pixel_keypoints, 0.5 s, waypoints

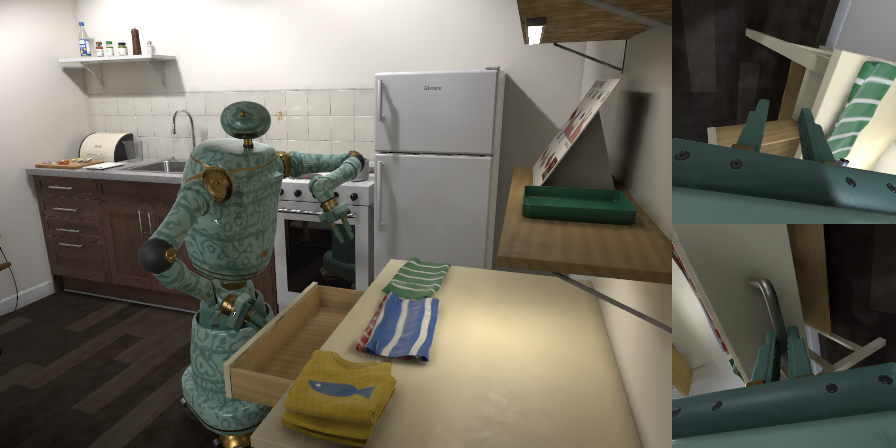R -211 321 1488, 85 50 -19, -40 83 40, 10. L 38 51 1809, 45 89 6, 81 -38 -45, 34. Base. Camera 1392, -2 -96 -27

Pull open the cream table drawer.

R387621509419649510417655508 L495476500 B500500500
